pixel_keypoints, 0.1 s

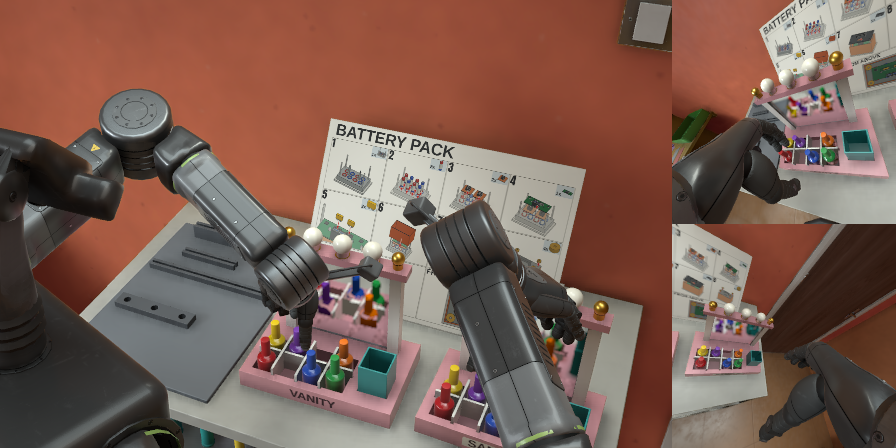R 207 138 985, 0 81 59, 85 -32 43, 96, tips 15 -12 123, 21 106 124, 4 106 125, -13 107 122, -28 104 102. L -49 149 1238, 3 79 61, 15 60 -78, 50, tips 15 -15 125, 24 -79 125, 6 -80 125, -10 -40 66, -21 -39 60. Camera 1039, -1 -80 -59

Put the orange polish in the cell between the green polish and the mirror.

done
